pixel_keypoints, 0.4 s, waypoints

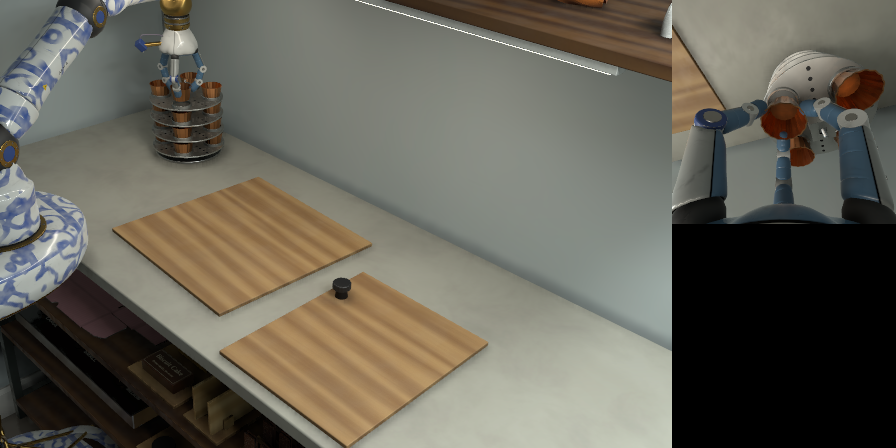R -378 -332 1970, -4 86 50, 6 -50 86, 43, tips 0 -30 146, 25 14 146, -26 14 146. Base. Camera 917, 4 -86 -50

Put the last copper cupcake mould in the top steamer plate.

R342234504343310507348300501t500509497i490493496m512493496 B500500500
